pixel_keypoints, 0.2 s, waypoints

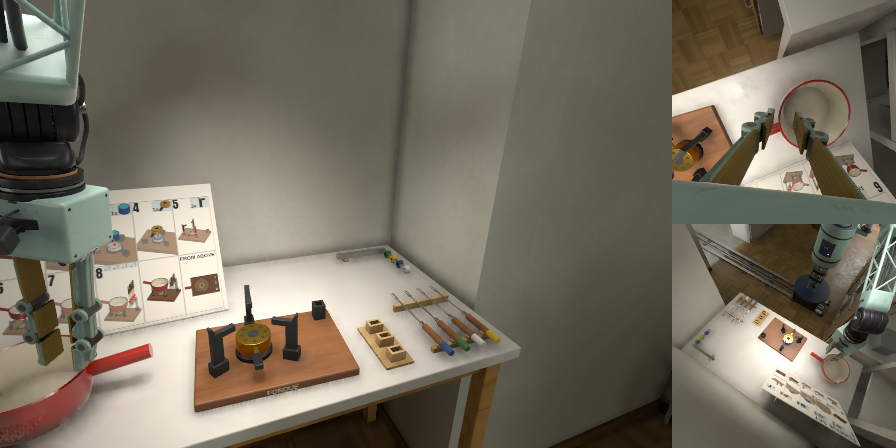R -390 179 525, -13 93 35, -99 -15 3, 39. Camera 1200, 3 -94 -34

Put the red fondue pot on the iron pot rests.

R223581506253693505214682505
